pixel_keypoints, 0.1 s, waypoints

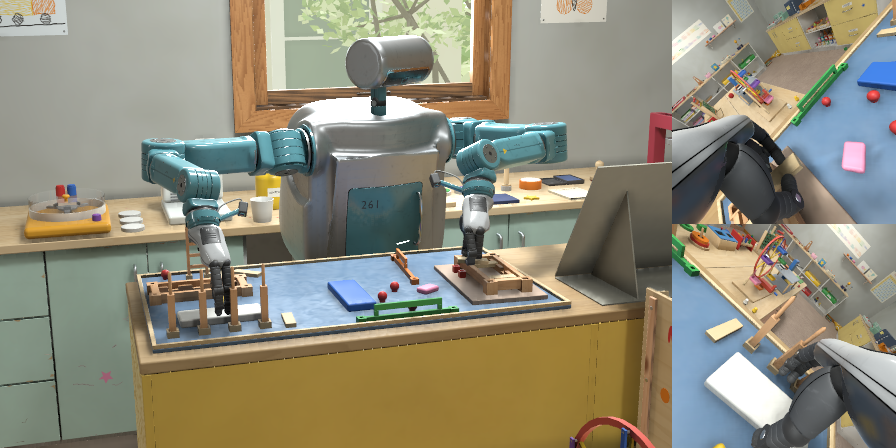R -215 140 1731, 2 97 24, 27 23 -94, 72, tips 15 4 125, 24 90 126, 7 90 125. L 262 80 1863, -8 97 24, -1 -25 97, 7, tips 18 -31 106, 18 -62 108, 6 -44 66. Base. Camera 591, -1 -97 -24

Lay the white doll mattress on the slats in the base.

R380518500380601501387624498t500500500i500501500m500500500 L657467525645550523648553527t500494497i501508496m500500498 B500500500
